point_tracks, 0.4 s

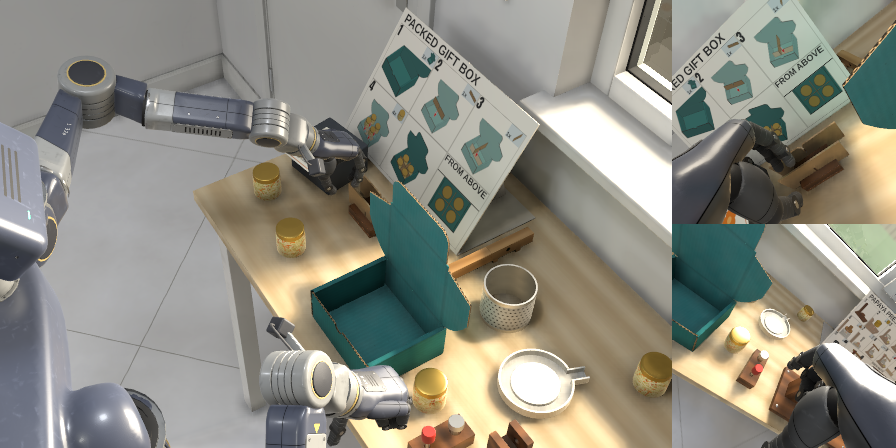R 49 266 1237, 1 68 74, 86 -38 33, 72, tips 15 -12 123, 16 105 124, 6 44 74, -10 40 67, -22 39 60. L 14 -76 1685, 9 64 76, -86 44 -26, 29, tips 15 -23 124, 24 -66 126, 6 -69 125, -10 -40 66, -22 -39 60. Base. Camera 2104, -1 -68 -74
0: (372.2, 368.5, 1.149)
1: (341.6, 432.7, 1.222)
2: (398.8, 402.7, 1.252)
3: (0.015, -0.012, 0.123)
4: (0.016, 0.105, 0.124)
5: (0.006, 0.044, 0.074)
6: (-0.010, 0.040, 0.067)
7: (-0.022, 0.039, 0.060)
10: (336.4, 136.2, 1.594)
11: (331.1, 187.8, 1.679)
12: (353.6, 176.5, 1.692)
13: (0.015, -0.023, 0.124)
14: (0.024, -0.066, 0.126)
15: (0.006, -0.069, 0.125)
16: (-0.010, -0.040, 0.066)
17: (-0.022, -0.039, 0.060)
base: (0.000, 0.000, 0.000)

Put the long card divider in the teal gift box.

0: (372.4, 368.5, 1.149)
1: (341.7, 432.7, 1.222)
2: (398.8, 402.7, 1.252)
4: (0.016, 0.106, 0.124)
7: (-0.021, 0.039, 0.060)
10: (374.3, 125.9, 1.644)
11: (364.4, 176.9, 1.726)
12: (382.0, 169.3, 1.739)
13: (0.015, -0.030, 0.124)
14: (0.023, -0.062, 0.125)
15: (0.006, -0.063, 0.125)
17: (-0.021, -0.039, 0.059)
